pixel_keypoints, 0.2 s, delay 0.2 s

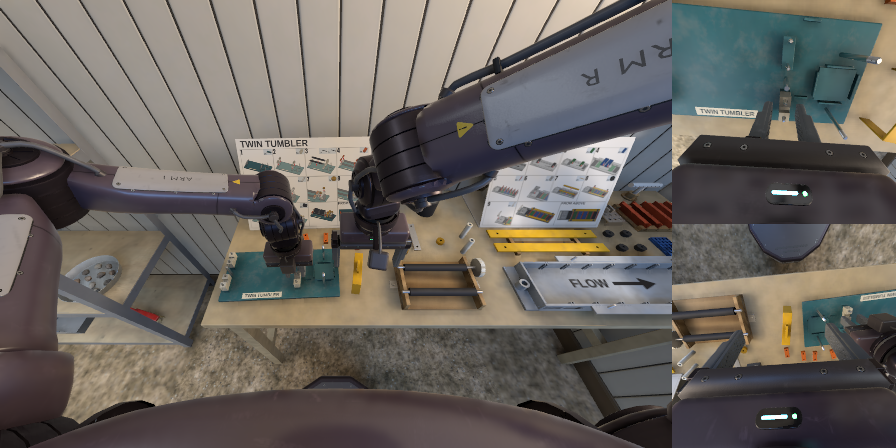R 63 74 459, 0 64 77, -100 0 0, 110. L -111 133 616, 1 64 77, 100 -3 1, 30. Base. Head 0 50. Camera 626, 0 -64 -77

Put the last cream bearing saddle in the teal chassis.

R537496500 L445486547462530535445527545 B500500500 E500500
